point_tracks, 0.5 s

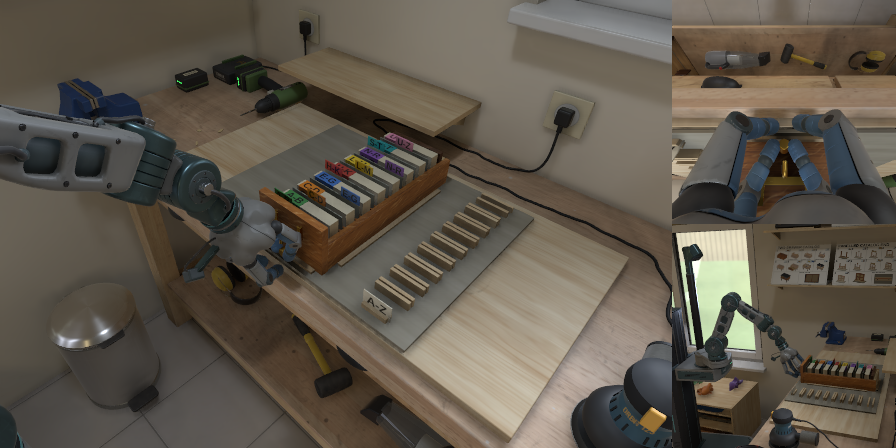R -105 56 788, 33 42 84, -8 -88 47, 23, tips 0 -22 157, 28 0 159, 0 20 157, -20 0 158. Base. Camera 604, 2 -76 -65
0: (239.4, 226.5, 0.687)
1: (274.8, 267.1, 0.778)
2: (274.3, 244.3, 0.798)
3: (0.000, -0.022, 0.157)
4: (0.028, 0.000, 0.159)
5: (0.000, 0.020, 0.157)
6: (-0.020, 0.000, 0.158)
base: (0.000, 0.000, 0.000)

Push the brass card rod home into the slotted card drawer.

0: (239.5, 226.5, 0.687)
1: (274.9, 268.6, 0.777)
2: (274.3, 242.4, 0.801)
3: (0.000, -0.022, 0.158)
5: (0.000, 0.026, 0.156)
6: (-0.026, 0.000, 0.157)
